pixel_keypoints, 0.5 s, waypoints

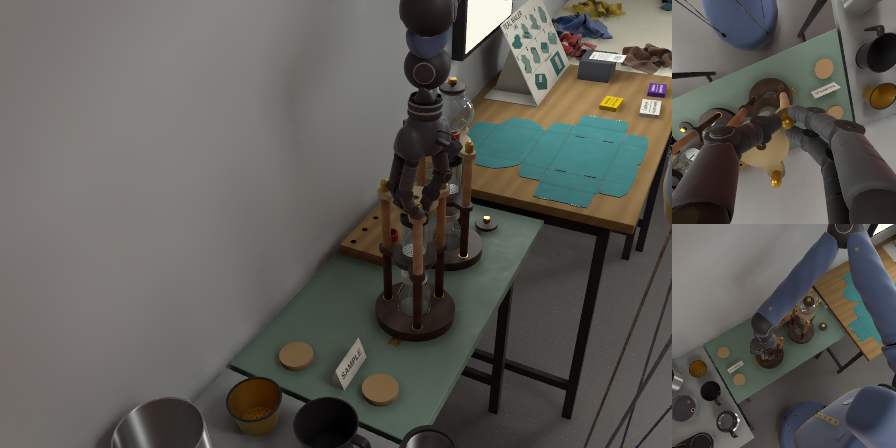R 157 -39 1198, 2 84 54, -83 32 -46, 5, tips 0 -14 176, 15 15 177, -15 13 178. Base. Camera 946, -7 -82 -56

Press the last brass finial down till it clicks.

R585384502588467503576474501t500498500i500503500m500502500 B500500500
